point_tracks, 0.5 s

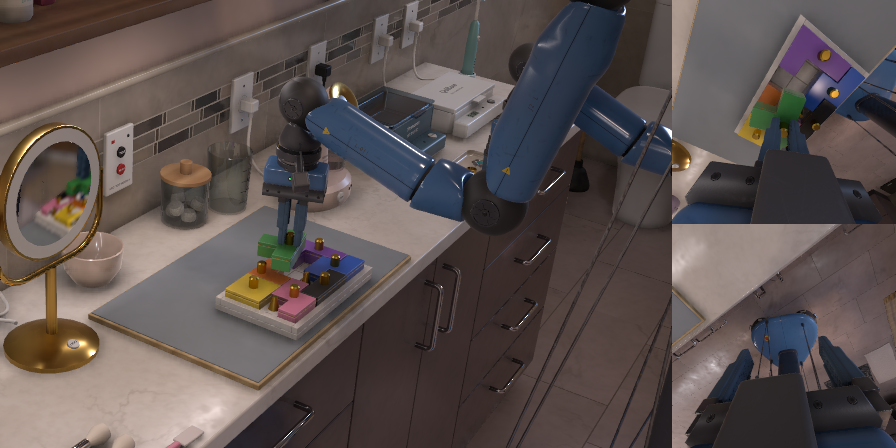R 308 -72 2001, -10 89 44, 78 -20 59, 94. L -72 18 1766, -11 89 44, 99 14 -5, 14. Base. Camera 1783, 10 -89 -44
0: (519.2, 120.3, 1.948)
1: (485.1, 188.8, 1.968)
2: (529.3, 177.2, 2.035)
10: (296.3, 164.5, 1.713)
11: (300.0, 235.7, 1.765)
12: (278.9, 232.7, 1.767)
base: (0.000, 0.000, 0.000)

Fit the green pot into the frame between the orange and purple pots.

10: (307.6, 167.5, 1.756)
11: (306.6, 236.9, 1.806)
12: (295.3, 233.7, 1.812)
